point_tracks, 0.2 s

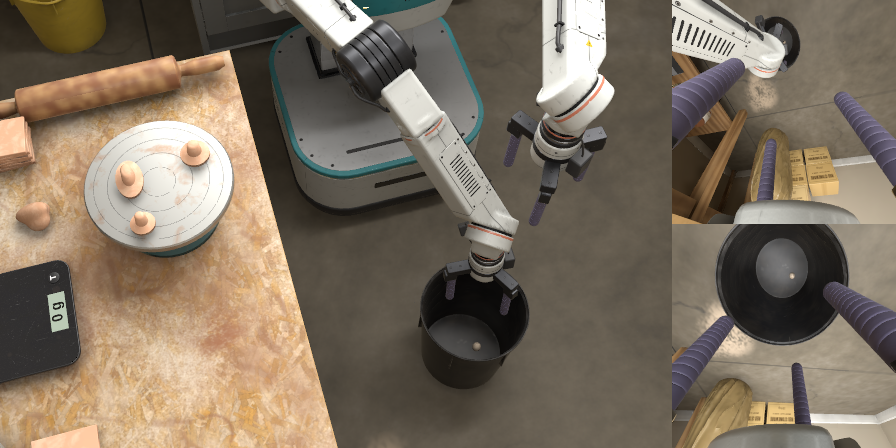R 303 136 1785, 6 52 85, 33 -82 47, 116. L 333 -63 1390, 2 47 88, 96 -24 11, 116. Camera 2018, -2 -47 -88
0: (484.7, 260.5, 1.683)
1: (471.4, 316.3, 1.753)
2: (487.7, 260.9, 1.818)
10: (555.0, 143.4, 1.284)
11: (578.3, 174.4, 1.397)
12: (500.1, 194.0, 1.382)

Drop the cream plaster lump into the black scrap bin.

done
